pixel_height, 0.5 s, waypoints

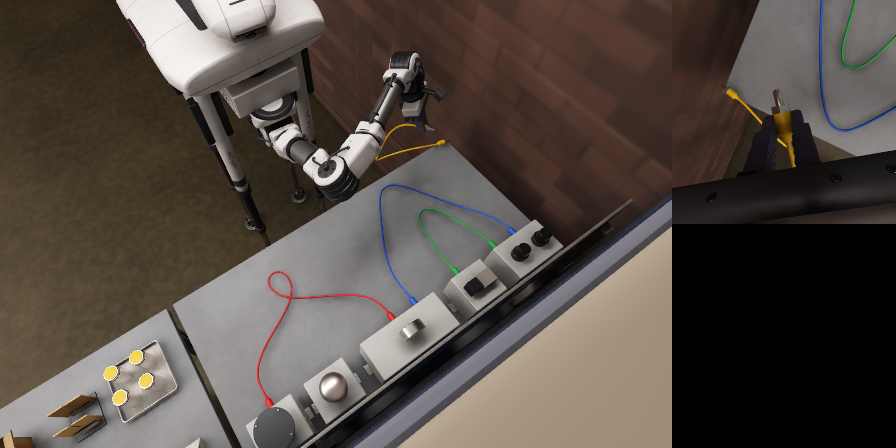R 221 942 817, 34 94 -10, -32 1 -95, 17. Base. Camera 1177, -4 89 46, 100 5 0

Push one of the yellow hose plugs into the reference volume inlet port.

R395147257499500501483 B500500500
